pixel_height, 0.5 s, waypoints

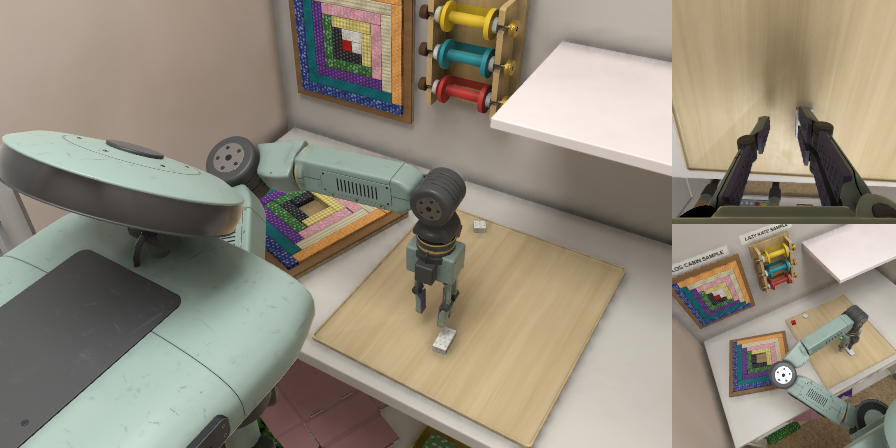R 119 874 831, 0 100 1, 85 0 -52, 35. Base. Camera 939, -4 63 78, 100 6 0

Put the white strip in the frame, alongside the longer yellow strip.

R445323053500497500500
